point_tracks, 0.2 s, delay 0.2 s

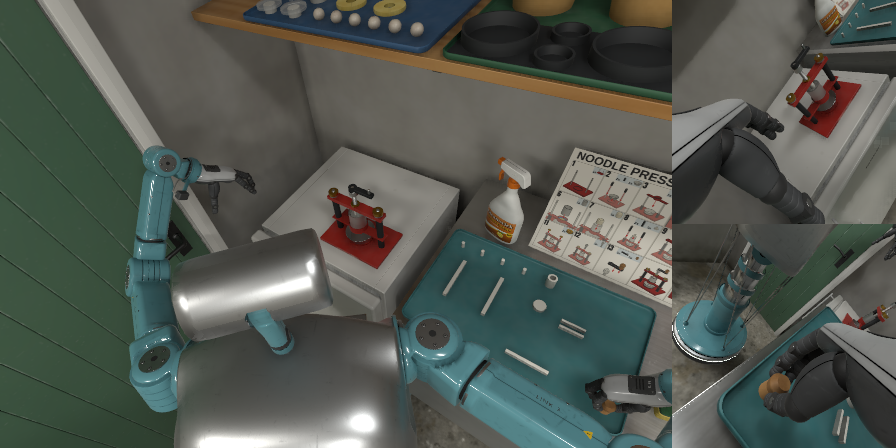R 564 374 788, 16 64 76, -91 -21 37, 17, tips 15 29 124, 25 61 126, 6 61 125. L -283 -68 1058, 16 63 76, -83 50 -25, 96, tips 15 12 123, 21 -106 124, 4 -106 125. Base. Camera 986, -15 -64 -76
0: (632.4, 385.7, 0.697)
1: (617.8, 407.3, 0.781)
2: (597.1, 400.4, 0.795)
3: (0.015, 0.029, 0.124)
4: (0.025, 0.061, 0.126)
5: (0.006, 0.061, 0.125)
10: (216.0, 166.3, 0.967)
11: (214.0, 208.9, 1.043)
12: (251.4, 188.6, 1.072)
13: (0.015, 0.012, 0.123)
14: (0.021, -0.106, 0.124)
15: (0.004, -0.106, 0.125)
base: (0.000, 0.000, 0.000)

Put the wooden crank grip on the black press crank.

0: (594.6, 334.1, 0.741)
1: (580.4, 359.1, 0.827)
2: (569.2, 354.6, 0.836)
3: (0.018, 0.051, 0.117)
4: (0.022, 0.048, 0.122)
5: (0.006, 0.051, 0.121)
10: (216.1, 166.4, 0.967)
11: (214.1, 208.9, 1.043)
12: (251.5, 188.7, 1.072)
